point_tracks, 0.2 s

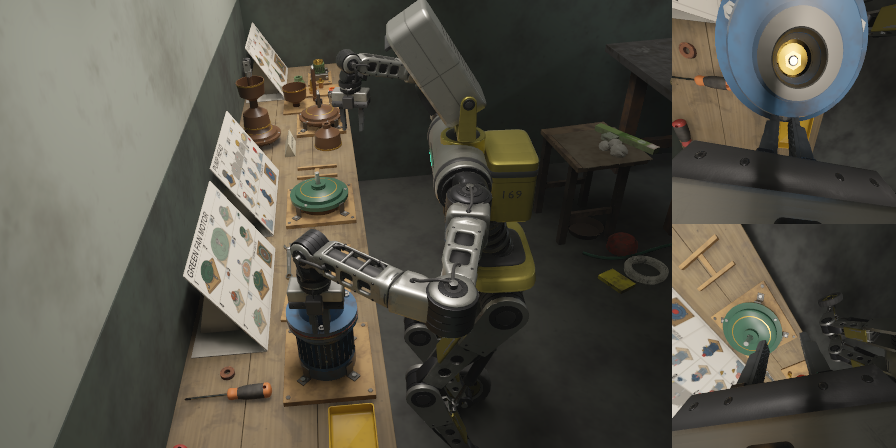R 54 -308 1802, 8 82 57, 96 9 -26, 44. L -31 218 1209, 8 82 57, 99 -2 -12, 13. Base. Camera 1064, -8 -82 -57
0: (349.5, 89.1, 1.734)
1: (342.3, 124.9, 1.810)
2: (361.9, 125.8, 1.794)
10: (314.3, 283.2, 1.141)
11: (327.9, 326.2, 1.207)
12: (312.4, 326.1, 1.211)
base: (0.000, 0.000, 0.000)

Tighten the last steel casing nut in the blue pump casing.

10: (314.1, 282.9, 1.141)
11: (324.5, 326.0, 1.208)
12: (315.2, 325.8, 1.211)
